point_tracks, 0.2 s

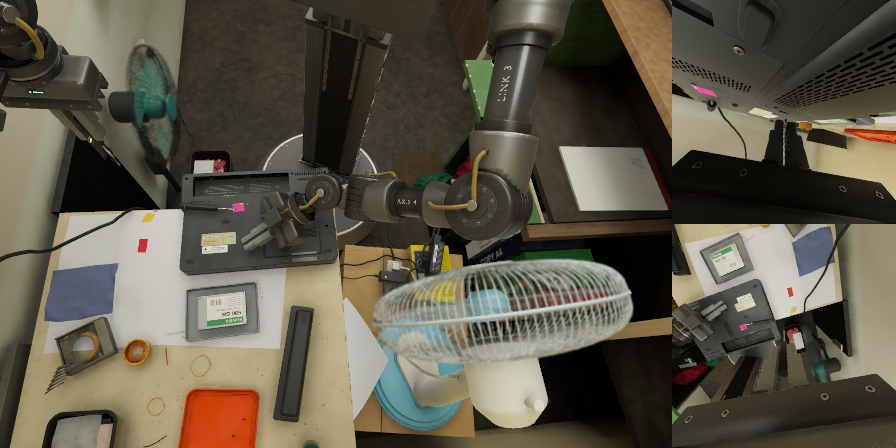R -360 -137 525, -11 37 92, -99 -2 -11, 10. L -186 40 772, -81 50 30, 43 86 -29, 5. Base. Camera 1529, 10 -37 -92
0: (33.6, 66.0, 0.414)
1: (99.5, 129.8, 0.527)
2: (77.6, 128.9, 0.524)
10: (291.9, 213.2, 0.737)
11: (250.6, 246.7, 0.769)
12: (246.5, 236.7, 0.776)
base: (0.000, 0.000, 0.000)

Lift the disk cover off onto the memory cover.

0: (23.6, 55.3, 0.400)
1: (89.9, 123.1, 0.512)
2: (74.9, 122.4, 0.510)
10: (291.8, 213.0, 0.736)
11: (250.6, 246.8, 0.769)
12: (246.3, 236.2, 0.776)
